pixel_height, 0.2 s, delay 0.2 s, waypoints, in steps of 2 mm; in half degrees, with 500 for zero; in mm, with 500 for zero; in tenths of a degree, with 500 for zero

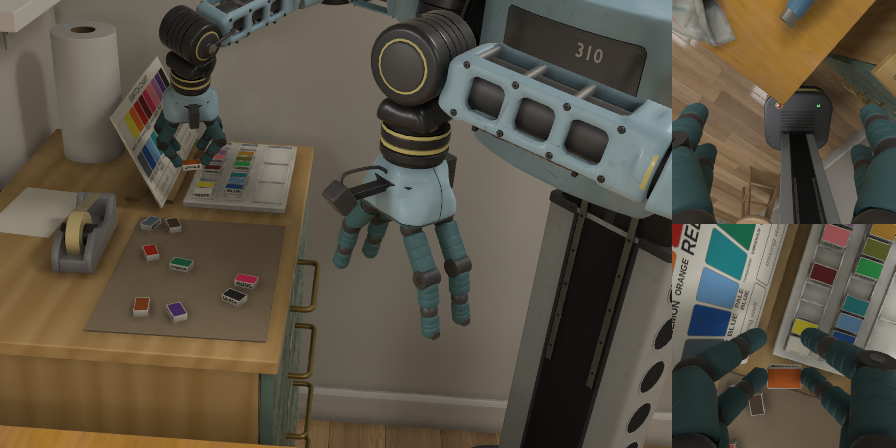R -206 551 1183, -8 95 29, 96 0 27, 25, tips 19 -21 131, 19 20 131, -19 22 131, -19 -21 131. L 84 419 630, 0 100 0, -59 0 81, 112, tips 19 66 131, 19 -66 131, -19 -66 131, -19 66 131. Base. Camera 1446, 3 49 87, 100 -6 0

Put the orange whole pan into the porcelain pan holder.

R208160423500535500501t500500500i500499499m500495499r500505498 L398282513500500500500 B500500500
